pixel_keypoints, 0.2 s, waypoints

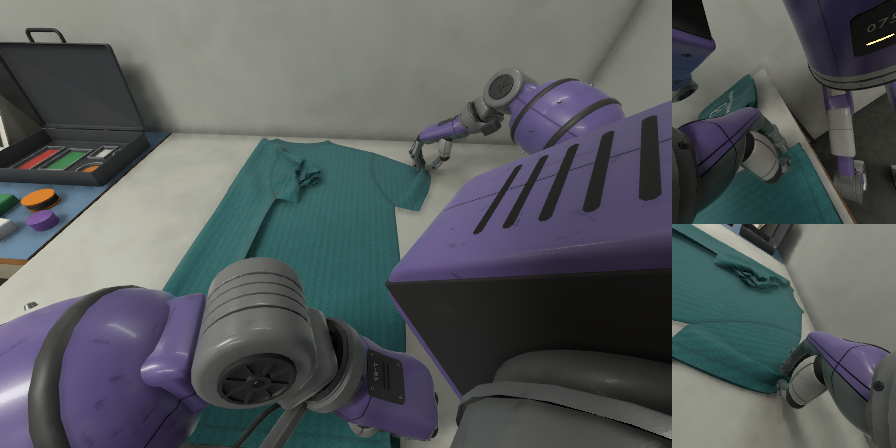R 223 -136 649, -1 71 71, -82 -40 40, 2, tips 17 44 119, 20 60 123, 4 63 123, -13 65 122. L 52 220 292, 0 70 71, -100 -6 6, 1, tips 17 -46 118, 20 -60 123, 4 -63 123, -13 -66 122. Base. Head -50 45. Camera 375, 0 -71 -71

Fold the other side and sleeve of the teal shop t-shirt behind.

R601348506591420507585417502t500501501i500495499m500498501r500496500 L561753511535791507550793508t500497500i500505498m500502500r500504500 B500500500
